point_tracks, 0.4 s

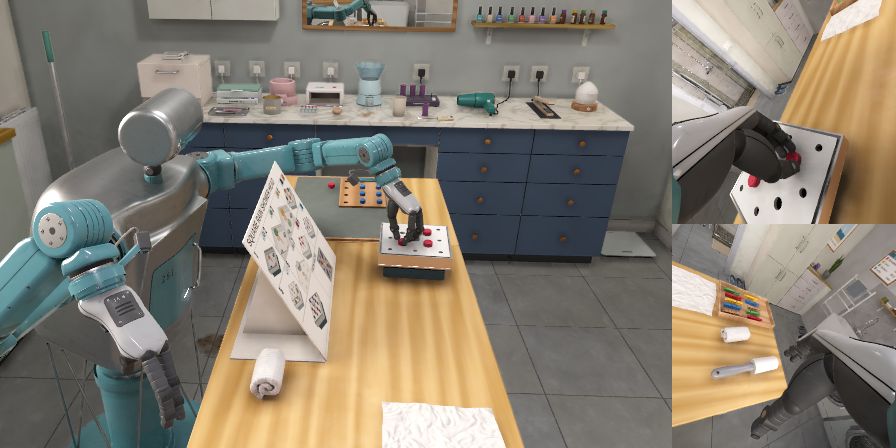R -235 208 741, -1 90 44, 71 32 -63, 96, tips 15 -12 123, 21 106 124, 4 106 125. L 164 31 1446, -1 90 44, -78 -28 56, 13, tips 15 -32 125, 24 -59 126, 6 -61 125. Base. Camera 1588, 1 -90 -44
0: (135.4, 308.6, 0.688)
1: (126.5, 366.3, 0.777)
2: (173.1, 412.1, 0.704)
3: (0.015, -0.012, 0.123)
4: (0.021, 0.106, 0.124)
5: (0.004, 0.106, 0.125)
10: (404.8, 190.4, 1.393)
11: (396.2, 233.5, 1.455)
12: (407.5, 237.4, 1.436)
13: (0.015, -0.032, 0.125)
14: (0.024, -0.059, 0.126)
15: (0.006, -0.061, 0.125)
base: (0.000, 0.000, 0.000)

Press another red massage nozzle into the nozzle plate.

0: (135.7, 308.8, 0.688)
1: (126.7, 366.4, 0.778)
2: (173.3, 412.3, 0.704)
10: (404.7, 192.4, 1.396)
11: (398.3, 236.0, 1.455)
12: (405.1, 238.4, 1.443)
13: (0.016, -0.039, 0.123)
14: (0.023, -0.057, 0.124)
15: (0.006, -0.059, 0.124)
